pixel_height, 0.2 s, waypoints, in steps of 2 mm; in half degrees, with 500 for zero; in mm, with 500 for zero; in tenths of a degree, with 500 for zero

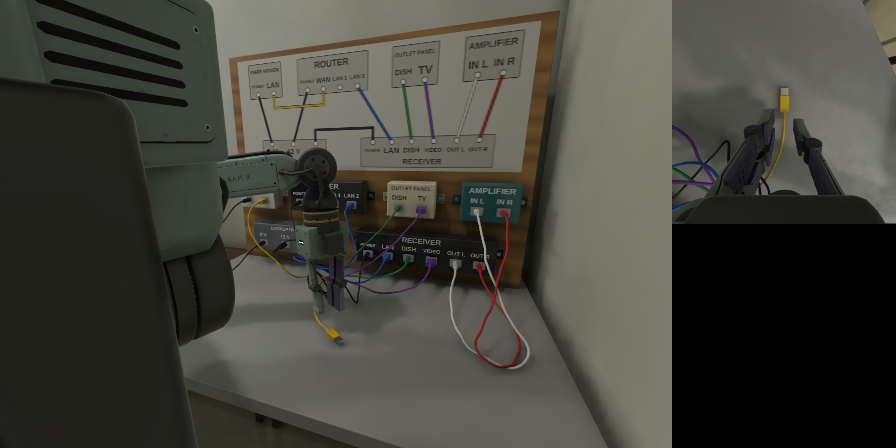R -22 282 514, 5 100 -8, -84 -1 -54, 24. Base. Camera 1130, 0 25 97, 100 2 0

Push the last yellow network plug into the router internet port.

R326302422500500500500
